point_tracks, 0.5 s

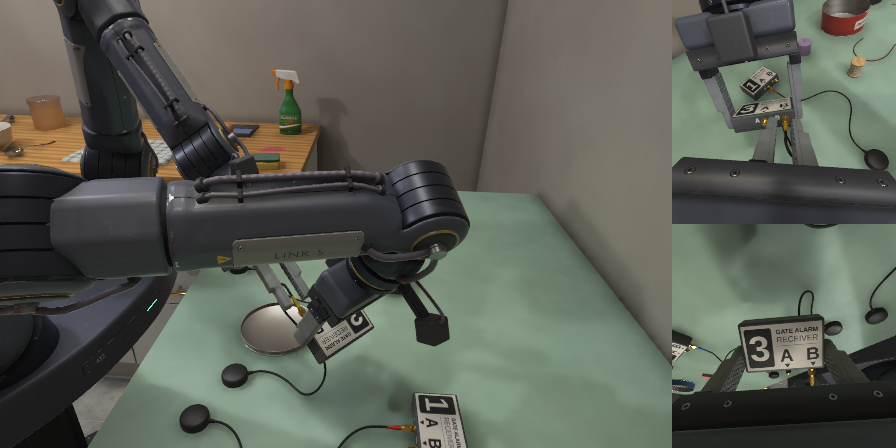R -4 117 560, -36 58 73, -73 31 -61, 84. L -54 88 557, 55 80 -24, -81 43 -40, 15. Camera 467, 1 -89 -46
0: (371.9, 267.9, 0.472)
1: (360.5, 299.3, 0.591)
2: (299.2, 336.0, 0.528)
10: (244.0, 216.7, 0.585)
11: (279.9, 300.8, 0.550)
12: (303.9, 286.7, 0.564)

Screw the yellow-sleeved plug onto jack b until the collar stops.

0: (382.2, 257.2, 0.490)
1: (364.2, 295.0, 0.603)
2: (320.9, 333.5, 0.540)
10: (228.1, 166.3, 0.616)
11: (261.5, 241.6, 0.577)
12: (283.5, 232.4, 0.598)
